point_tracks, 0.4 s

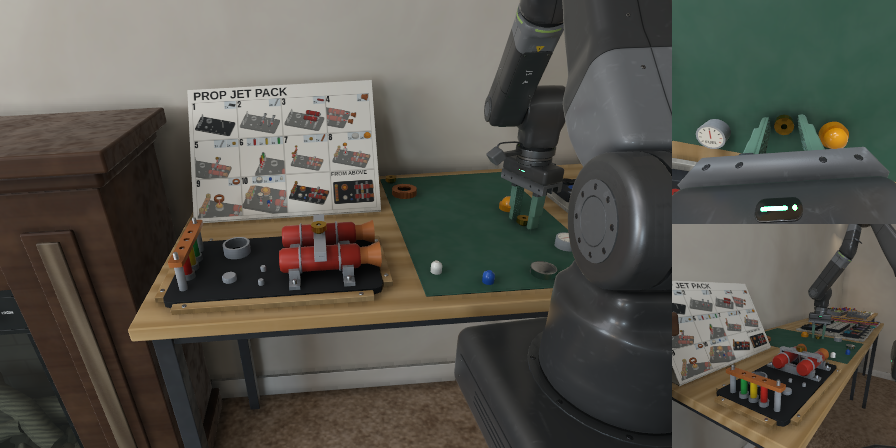R 384 -13 893, 4 89 45, -38 -41 83, 40. Camera 1229, -4 -89 -45
0: (532.4, 160.8, 0.838)
1: (533.8, 222.7, 0.868)
2: (512.4, 211.2, 0.918)

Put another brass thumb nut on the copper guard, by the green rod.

0: (532.4, 160.7, 0.838)
1: (526.4, 218.7, 0.884)
2: (519.2, 214.8, 0.901)
